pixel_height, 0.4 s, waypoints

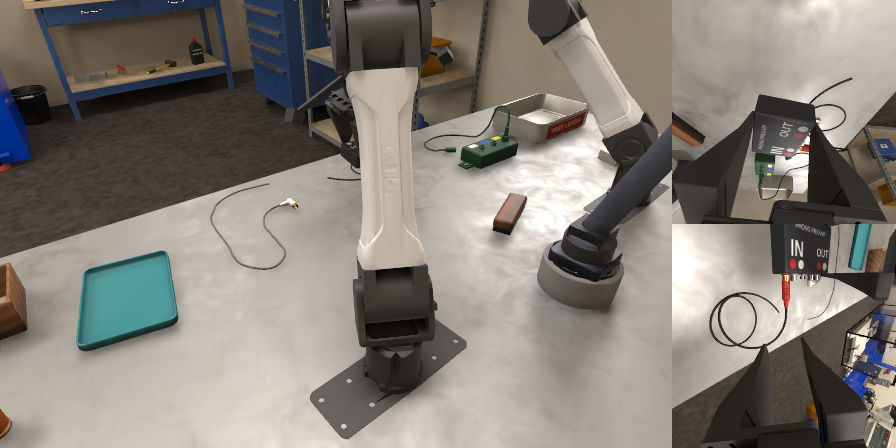R 84 293 880, -57 69 -44, -50 -72 -48, 35. L 17 324 735, 24 96 17, -47 -4 88, 59. Camera 437, -2 56 83, 100 4 0

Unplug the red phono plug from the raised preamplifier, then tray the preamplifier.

R381102145500494500500 L363143121500474504490
